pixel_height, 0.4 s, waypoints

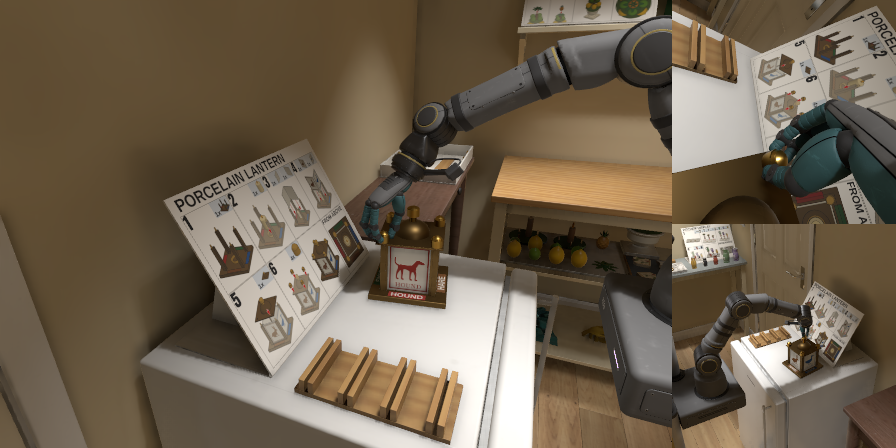R 80 329 700, 0 100 0, -92 0 -38, 12, tips 13 27 104, 19 51 104, 3 52 104. Base. Camera 459, -1 40 92, 100 3 0

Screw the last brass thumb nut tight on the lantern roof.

R383234131500596500488t504531485i498481491m501489495 B500500500
